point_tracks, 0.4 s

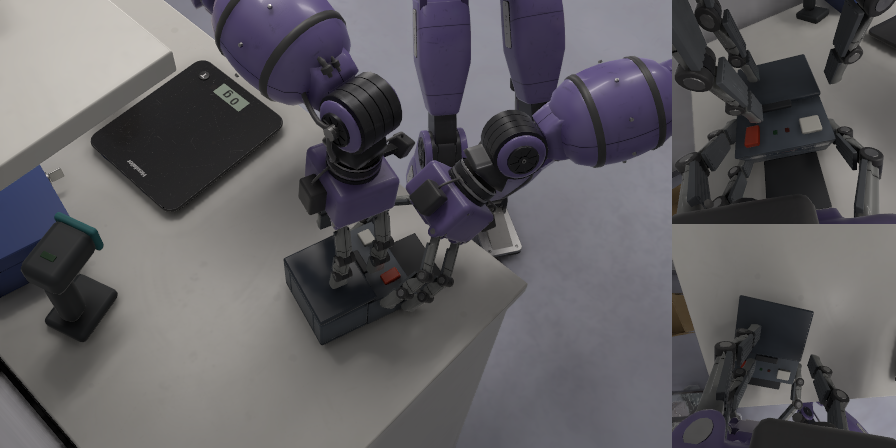R 7 24 1091, -8 57 82, -46 -75 48, 77. L 56 59 1144, -68 64 36, -46 -75 48, 110. Camera 1033, 0 -54 -84
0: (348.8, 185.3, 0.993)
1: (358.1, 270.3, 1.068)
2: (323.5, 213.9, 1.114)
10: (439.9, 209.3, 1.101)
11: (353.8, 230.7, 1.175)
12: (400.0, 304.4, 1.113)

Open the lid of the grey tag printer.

0: (359.5, 174.0, 1.014)
1: (356.1, 258.3, 1.087)
2: (325.9, 209.1, 1.127)
10: (439.7, 209.3, 1.102)
11: (355.7, 234.5, 1.172)
12: (397.6, 300.8, 1.116)
